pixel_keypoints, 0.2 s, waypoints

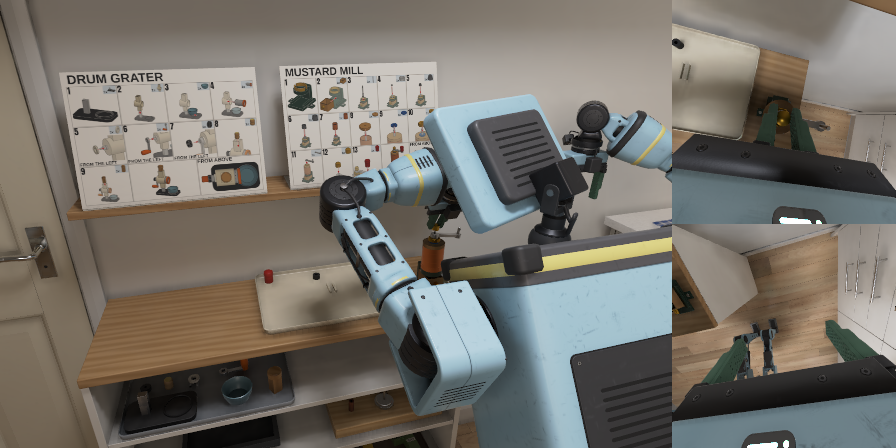R 631 -73 1145, 1 92 40, 97 -11 23, 110. L 269 -1 1167, -12 59 80, 97 -11 23, 19. Base. Camera 674, -1 -92 -40

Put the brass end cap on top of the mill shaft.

R746391500 L613457502601499500594500504 B500500500
